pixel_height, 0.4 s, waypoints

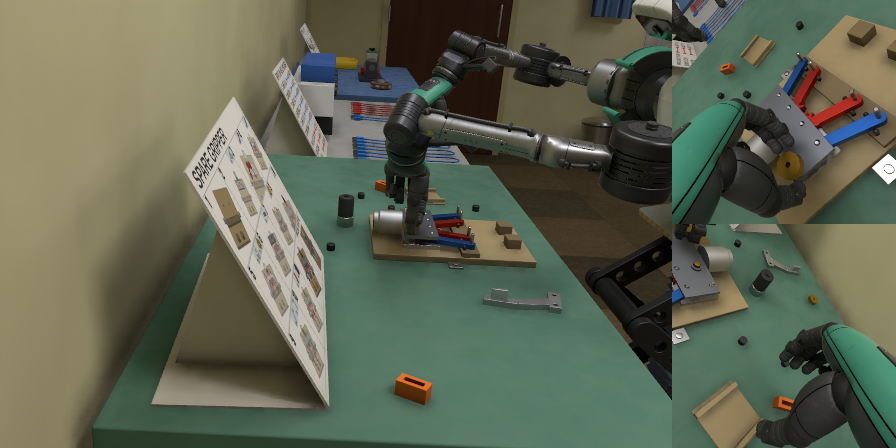R 199 318 1390, 0 100 1, -87 1 -50, 67, tips 15 6 125, 21 88 126, 4 88 126, -12 88 122, -28 90 109. L 154 388 1088, 1 100 0, -21 0 -98, 38, tips 15 -20 124, 24 -73 125, 7 -73 125, -10 -40 65, -21 -39 58. Base. Camera 446, 2 35 94, 100 -5 0

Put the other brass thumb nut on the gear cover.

R421142128500500500499t500501500i500499500m500500500r500500500 L415196102500500500499t500500500i500500500m500500500r500500500l500500501 B500500500
